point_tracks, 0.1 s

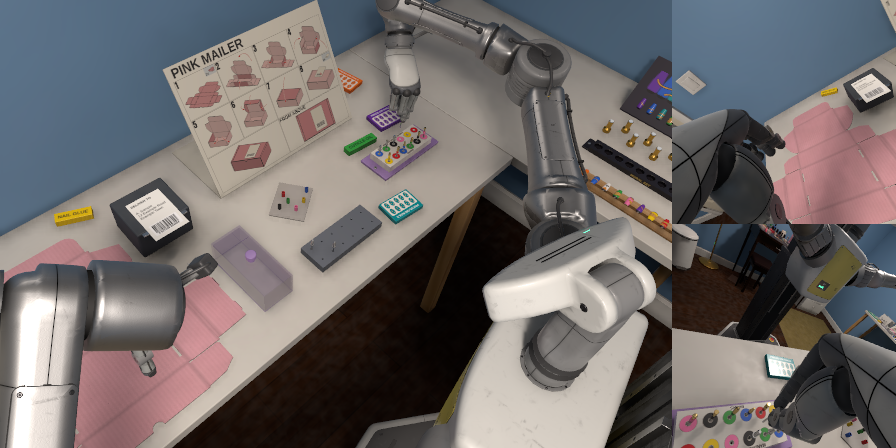R 155 -254 1303, -6 67 74, 12 74 -66, 0, tips 17 41 134, 17 59 136, 7 48 71, -11 45 63. L -269 136 689, -7 62 78, 82 48 -30, 104, tips 9 10 133, 25 -112 135, 6 -113 135, -11 -113 131. Camera 977, 7 -62 -78
0: (409.9, 67.9, 1.215)
1: (400.8, 110.7, 1.310)
2: (402.6, 115.9, 1.297)
3: (0.017, 0.041, 0.134)
4: (0.017, 0.059, 0.136)
5: (0.007, 0.048, 0.071)
6: (-0.011, 0.045, 0.063)
10: (88.3, 281.1, 0.595)
11: (151.9, 361.5, 0.670)
12: (80.6, 307.3, 0.707)
13: (0.009, 0.010, 0.133)
14: (0.025, -0.112, 0.135)
15: (0.006, -0.113, 0.135)
16: (-0.011, -0.113, 0.131)

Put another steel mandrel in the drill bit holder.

0: (411.1, 75.5, 1.249)
1: (402.5, 116.1, 1.346)
2: (404.0, 121.4, 1.333)
3: (0.017, 0.048, 0.132)
4: (0.018, 0.052, 0.134)
10: (88.2, 281.2, 0.595)
11: (151.8, 361.6, 0.670)
12: (80.5, 307.4, 0.708)
